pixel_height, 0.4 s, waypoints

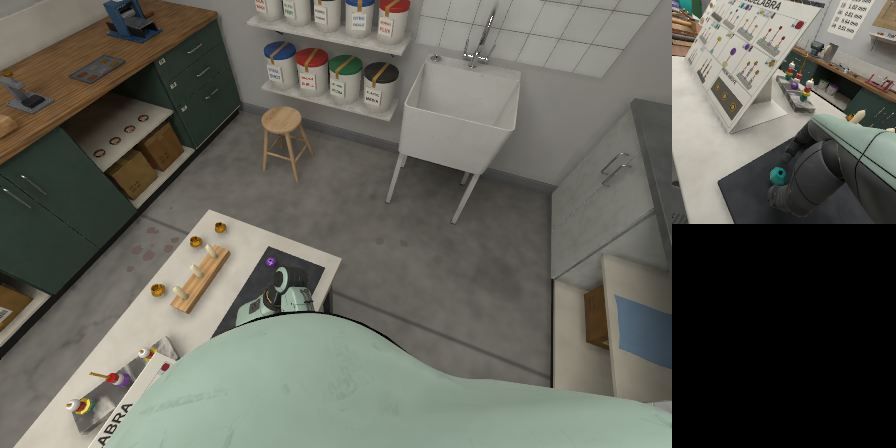R -226 919 214, 3 96 -26, -99 0 -12, 24, tips 19 26 149, 20 86 150, 8 53 89, -13 48 80. Base. Camera 953, 0 83 56, 100 0 0

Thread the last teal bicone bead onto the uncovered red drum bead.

R260339022500500500499t500500500i499500500m500500500r500500500 B500500500
